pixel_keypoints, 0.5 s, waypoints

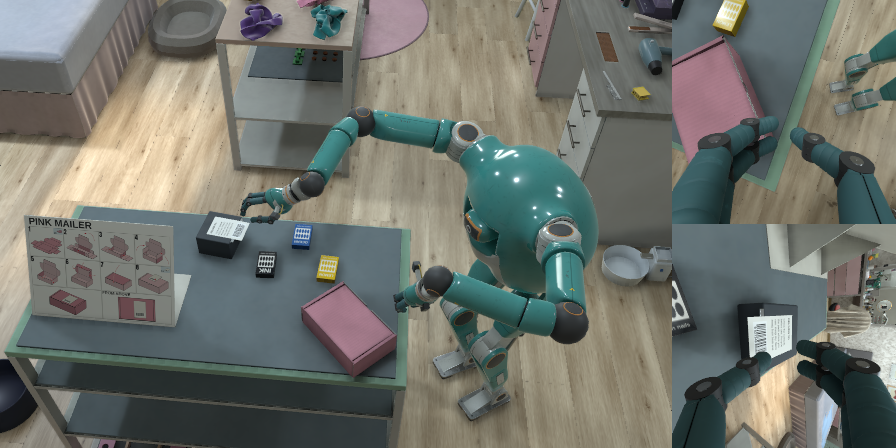R -257 -28 2033, -81 36 47, -58 -62 -53, 25, tips 0 -21 145, 12 20 146, -12 21 146. L 193 213 1797, -19 34 92, 97 -6 22, 11, tips 0 15 145, 12 -13 147, -12 -14 147. Base. Camera 2467, 0 -68 -73

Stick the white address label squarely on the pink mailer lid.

R455499540420510525417497525t500500500i500500500m500500500 L585602500578618501565619500t500500500i500500500m500500500 B500500500
